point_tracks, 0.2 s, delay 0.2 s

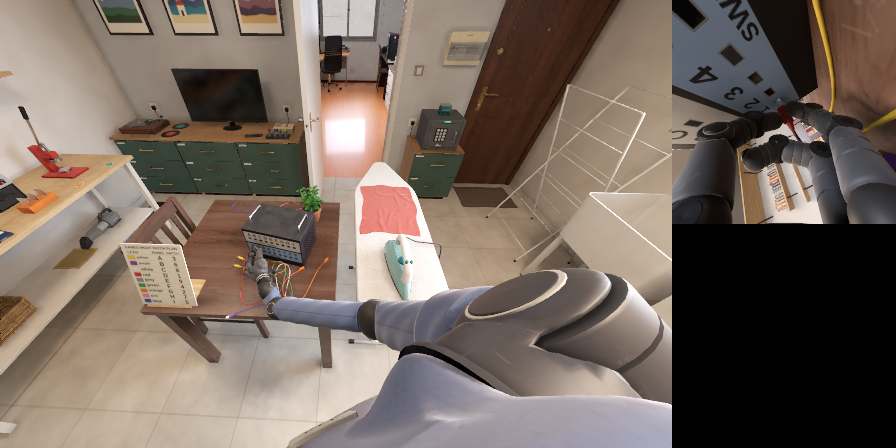R -423 142 1177, -51 -54 67, -49 82 29, 0, tips 0 -13 168, 15 11 175, -15 -26 119. Base. Camera 1732, 0 -73 -69
0: (257.2, 267.5, 1.097)
1: (251.0, 250.0, 1.174)
2: (249.5, 253.1, 1.180)
3: (0.000, -0.013, 0.168)
4: (0.015, 0.011, 0.175)
5: (-0.015, -0.026, 0.119)
base: (0.000, 0.000, 0.000)

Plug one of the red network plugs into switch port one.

0: (257.9, 268.4, 1.104)
1: (251.5, 249.8, 1.176)
2: (249.8, 252.8, 1.182)
3: (0.000, -0.006, 0.165)
4: (0.015, -0.008, 0.167)
5: (-0.015, -0.025, 0.118)
base: (0.000, 0.000, -0.001)
